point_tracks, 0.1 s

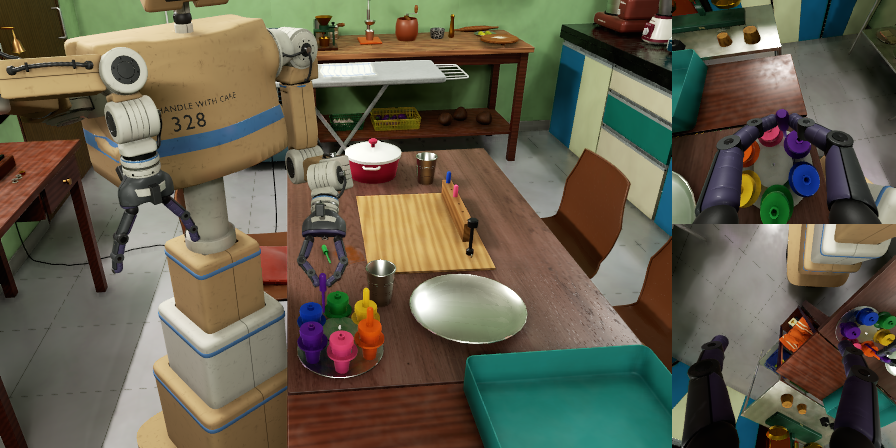R -312 44 1027, 2 88 48, 74 -34 59, 126, tips 0 -74 146, 0 74 147. L -28 114 1196, -2 92 -39, -100 0 6, 9, tips 0 12 145, 0 -14 146. Base. Camera 882, -2 -88 -48
0: (144.6, 185.7, 0.970)
1: (116.7, 263.8, 0.984)
2: (193.3, 233.5, 1.070)
3: (0.000, -0.074, 0.146)
4: (0.000, 0.074, 0.147)
10: (323.2, 224.6, 1.243)
11: (314.4, 279.0, 1.197)
12: (328.4, 279.1, 1.195)
13: (0.000, 0.012, 0.145)
14: (0.000, -0.014, 0.146)
base: (0.000, 0.000, 0.000)

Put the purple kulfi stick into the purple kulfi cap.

0: (144.4, 185.6, 0.970)
1: (116.6, 263.7, 0.985)
2: (193.2, 233.4, 1.070)
10: (315.4, 233.6, 1.236)
11: (306.0, 288.4, 1.191)
12: (315.7, 288.8, 1.189)
13: (0.000, 0.001, 0.141)
14: (0.000, 0.000, 0.139)
